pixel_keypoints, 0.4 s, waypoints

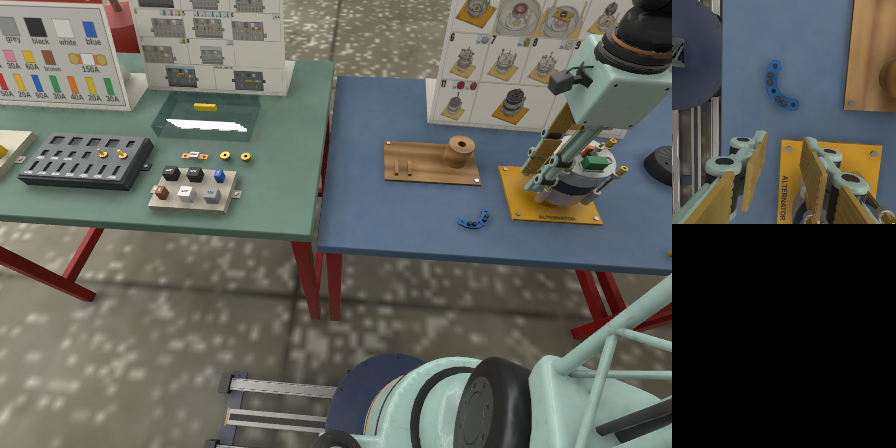R 413 -105 621, 2 53 85, 16 -84 53, 38. Base. Camera 1443, 0 -53 -85

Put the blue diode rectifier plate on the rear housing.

R684415620664482608649456596 B500500500
